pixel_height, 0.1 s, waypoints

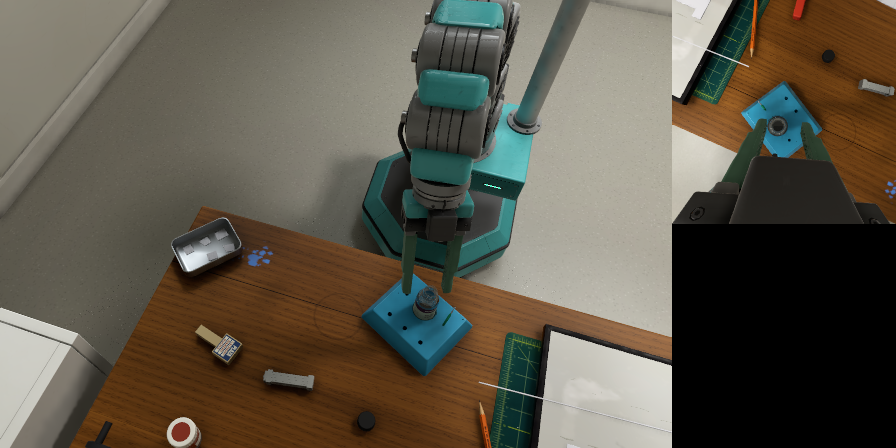R 128 667 329, 0 92 -40, -100 -2 -3, 43. Camera 774, 1 84 54, 100 -1 0

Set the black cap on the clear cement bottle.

R410310113490510500500
